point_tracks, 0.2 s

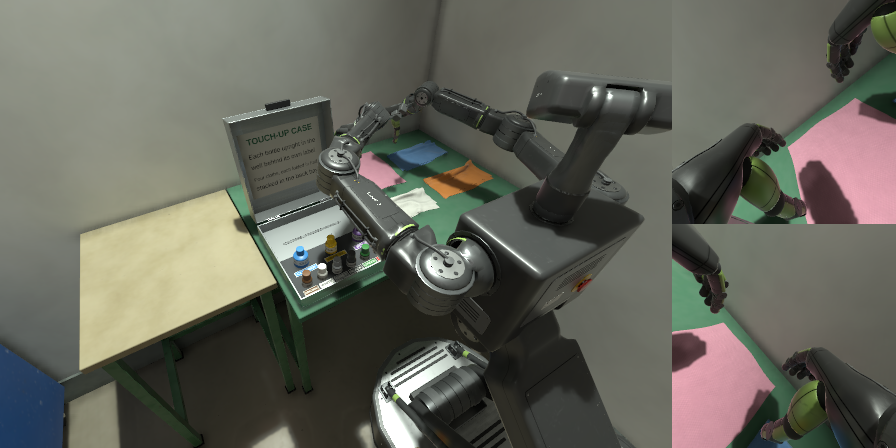R 184 -340 1211, -11 67 74, -75 -54 38, 81, tips 15 -1 125, 21 94 126, 4 94 125, -12 95 122, -28 96 107. L 48 -252 1114, -12 67 73, 50 68 -53, 81, tips 15 1 124, 21 -94 126, 4 -95 125, -12 -95 122, -28 -96 106. Base. Camera 1497, -1 -73 -68
0: (391.1, 103.5, 1.123)
1: (394.4, 139.3, 1.192)
2: (373.0, 127.7, 1.231)
3: (0.015, -0.001, 0.125)
4: (0.021, 0.094, 0.126)
5: (0.004, 0.094, 0.125)
6: (-0.012, 0.095, 0.122)
7: (-0.028, 0.096, 0.107)
10: (354.7, 119.7, 1.026)
11: (356.6, 159.1, 1.087)
12: (341.4, 143.0, 1.141)
13: (0.015, 0.001, 0.124)
14: (0.021, -0.094, 0.126)
15: (0.004, -0.095, 0.125)
16: (-0.012, -0.095, 0.122)
17: (-0.028, -0.096, 0.106)
base: (0.000, 0.000, 0.000)

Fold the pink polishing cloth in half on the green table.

0: (390.2, 107.6, 1.129)
1: (394.3, 143.0, 1.196)
2: (372.8, 131.9, 1.236)
4: (0.021, 0.095, 0.126)
5: (0.004, 0.095, 0.125)
7: (-0.027, 0.096, 0.107)
10: (352.2, 123.1, 1.037)
11: (354.9, 162.1, 1.096)
12: (339.8, 146.5, 1.151)
17: (-0.027, -0.096, 0.107)
